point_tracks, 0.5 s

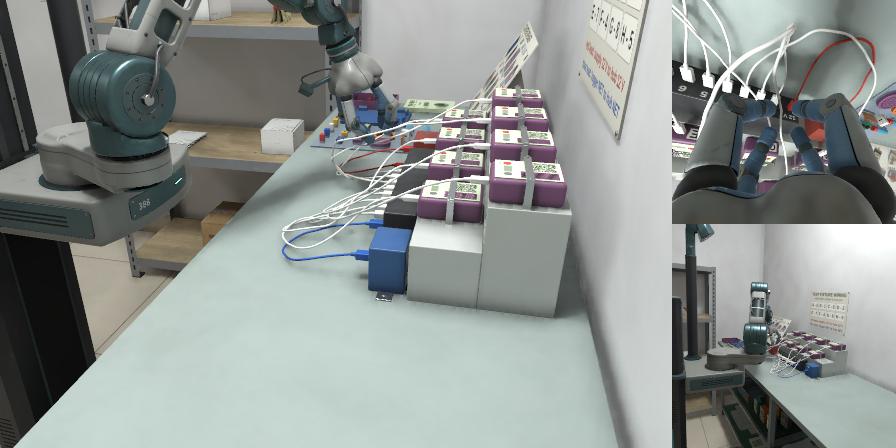R 80 -194 1195, 39 80 46, 52 -60 61, 35, tips 0 -27 157, 27 0 158, 0 27 157, -27 0 157. Base. Camera 1276, -1 -90 -44
0: (352.0, 73.8, 1.141)
1: (367.8, 134.5, 1.179)
2: (380.7, 120.9, 1.212)
3: (0.000, -0.027, 0.157)
4: (0.027, 0.000, 0.158)
5: (0.000, 0.027, 0.157)
6: (-0.027, 0.000, 0.157)
base: (0.000, 0.000, 0.000)

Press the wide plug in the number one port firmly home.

0: (352.3, 81.0, 1.144)
1: (367.8, 141.3, 1.183)
2: (380.7, 127.4, 1.216)
4: (0.027, 0.000, 0.157)
